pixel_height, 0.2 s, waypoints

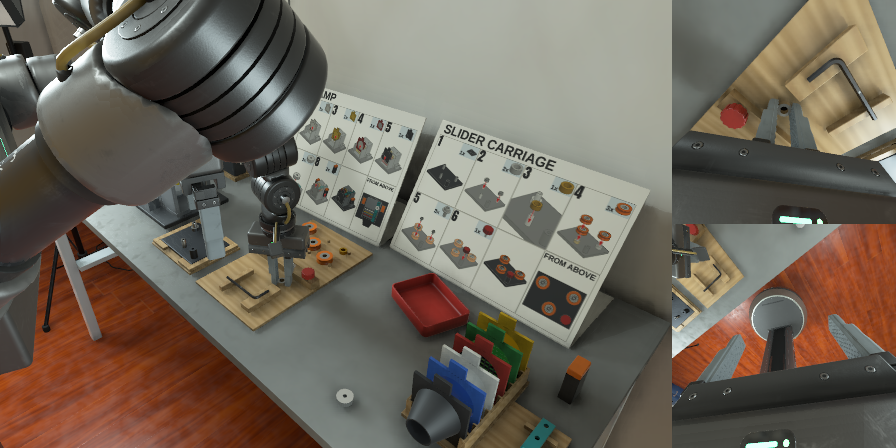R -165 353 537, 0 100 0, 40 0 -92, 110. L -110 667 807, 0 100 0, -98 0 17, 17. Base. Camera 680, 0 55 83, 100 0 0

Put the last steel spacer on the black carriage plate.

R204221327 L280273024500500500493 B500500500
